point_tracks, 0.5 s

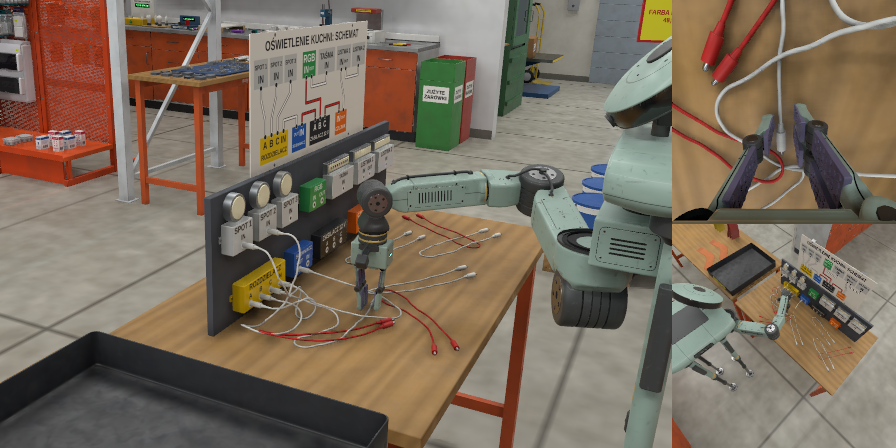R 77 174 1688, -2 94 35, -94 -15 32, 22. Base. Camera 729, 3 -95 -32
0: (371.0, 251.0, 1.646)
1: (377.7, 301.3, 1.682)
2: (360.1, 298.0, 1.695)
base: (0.000, 0.000, 0.000)

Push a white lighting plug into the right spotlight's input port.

0: (372.0, 250.1, 1.652)
1: (374.0, 299.4, 1.691)
2: (365.6, 297.8, 1.698)
